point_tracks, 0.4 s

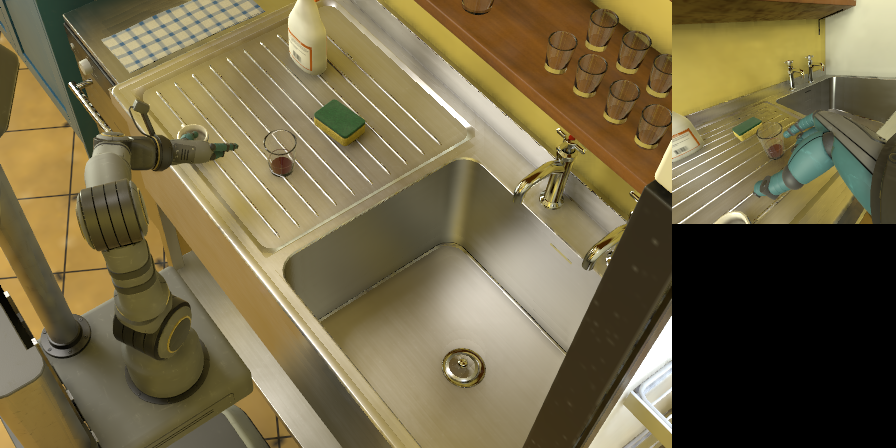R -231 -157 1658, 29 -29 91, 94 28 -21, 48, tips 13 -2 104, 13 81 106, 6 37 62. Camera 2275, 1 -59 -81
0: (184.8, 153.7, 1.549)
1: (196.7, 135.4, 1.665)
2: (229.4, 144.9, 1.651)
3: (0.013, -0.002, 0.104)
4: (0.013, 0.081, 0.106)
5: (0.006, 0.037, 0.062)

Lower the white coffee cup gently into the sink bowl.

0: (153.1, 157.8, 1.577)
1: (160.6, 139.9, 1.693)
2: (194.0, 146.4, 1.684)
5: (0.006, 0.036, 0.062)
